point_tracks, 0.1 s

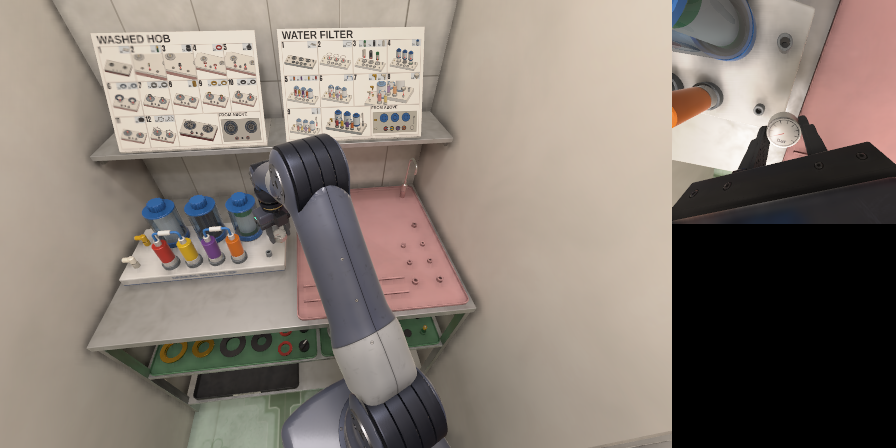R -174 34 842, 1 71 71, 78 -45 44, 42. Base. Camera 738, 0 -71 -70
0: (272.1, 204.9, 0.757)
1: (269.9, 238.9, 0.828)
2: (287.4, 229.5, 0.855)
base: (0.000, 0.000, 0.000)

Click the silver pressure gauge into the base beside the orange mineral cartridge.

0: (259.9, 210.2, 0.759)
1: (260.1, 243.0, 0.831)
2: (275.2, 235.0, 0.855)
